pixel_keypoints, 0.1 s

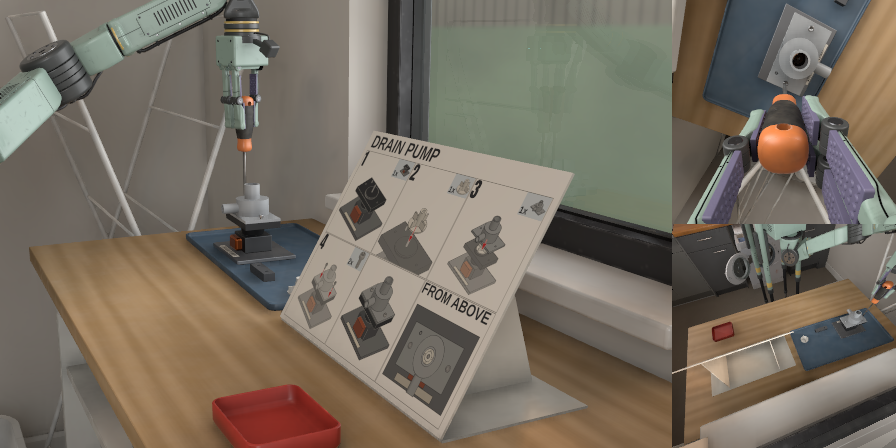R -169 -195 1563, 0 97 22, -66 17 -73, 31. Base. Camera 403, 0 -98 -22

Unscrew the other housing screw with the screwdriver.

R406241500413340490402341509 B500500500
